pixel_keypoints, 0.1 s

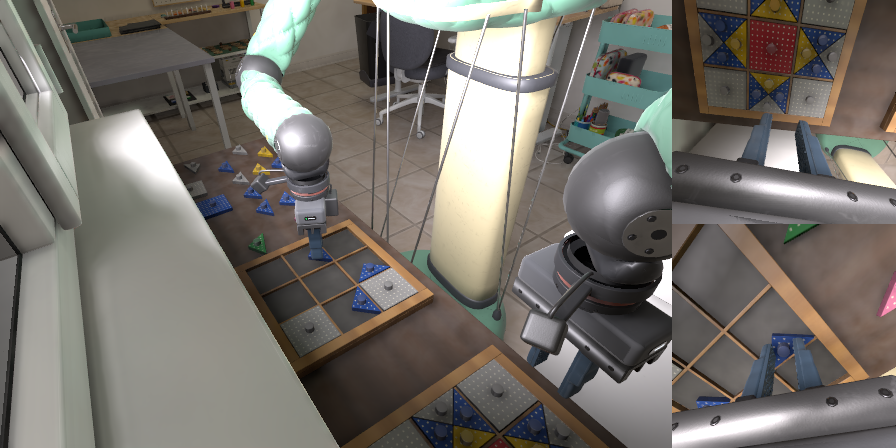R -35 42 723, 7 79 60, -4 -60 80, 22. L 221 146 396, 7 79 61, -42 -53 73, 28. Base. Camera 502, -7 -79 -60

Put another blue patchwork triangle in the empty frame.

R472451499480545496480520502 L756591500 B500500500
